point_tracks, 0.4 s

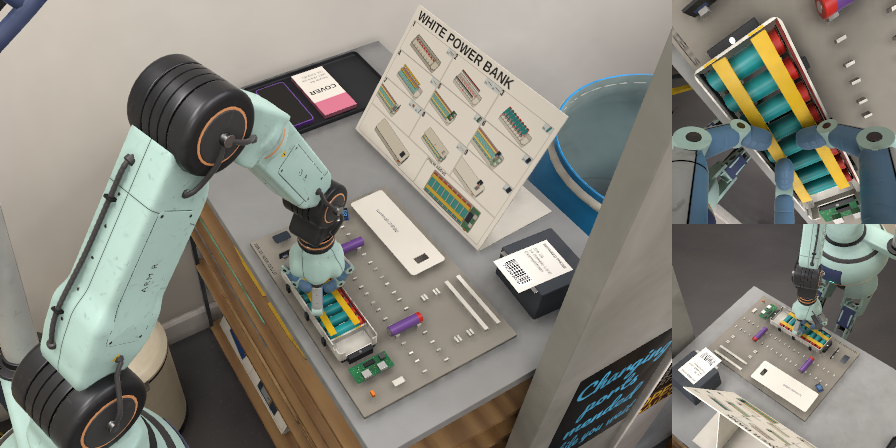R -32 126 1267, 0 66 75, 87 37 -33, 26, tips 0 -21 131, 18 10 132, -18 11 131. Base. Camera 1062, 0 -67 -74
0: (315.6, 251.8, 1.177)
1: (305.6, 289.8, 1.274)
2: (328.2, 300.4, 1.259)
3: (0.000, -0.021, 0.131)
4: (0.018, 0.010, 0.132)
5: (-0.018, 0.011, 0.131)
base: (0.000, 0.000, 0.000)

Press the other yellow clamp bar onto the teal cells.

0: (315.7, 256.1, 1.185)
1: (308.0, 294.7, 1.281)
2: (326.1, 303.2, 1.269)
3: (0.000, -0.017, 0.130)
4: (0.011, 0.007, 0.128)
5: (-0.013, 0.008, 0.128)
